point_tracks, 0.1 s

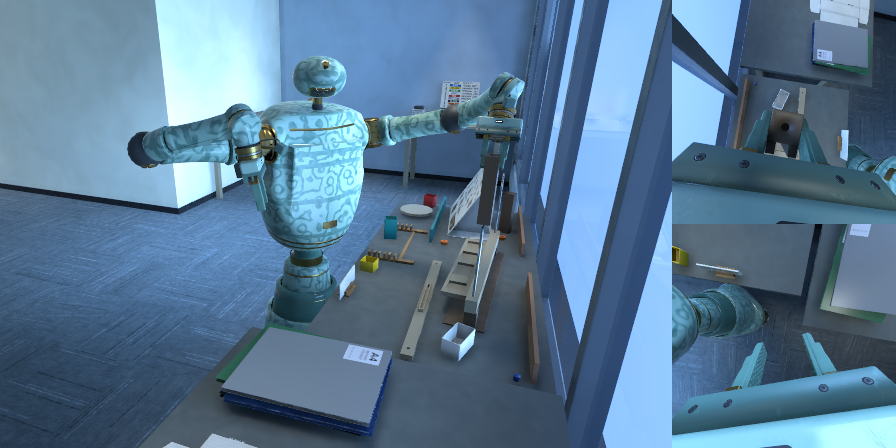R -193 -56 1185, 18 92 36, 6 35 -93, 51. L 404 -156 1177, -23 96 -15, -91 -16 38, 35. Base. Camera 744, 2 -94 -35
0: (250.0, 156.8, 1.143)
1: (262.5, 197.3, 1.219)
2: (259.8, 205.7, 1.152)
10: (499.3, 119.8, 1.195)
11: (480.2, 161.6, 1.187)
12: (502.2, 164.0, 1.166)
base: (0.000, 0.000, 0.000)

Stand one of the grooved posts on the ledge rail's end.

0: (250.0, 156.8, 1.143)
1: (262.4, 197.3, 1.219)
2: (259.8, 205.7, 1.152)
10: (498.9, 121.6, 1.196)
11: (481.7, 163.5, 1.187)
12: (499.8, 165.5, 1.170)
base: (0.000, 0.000, -0.001)
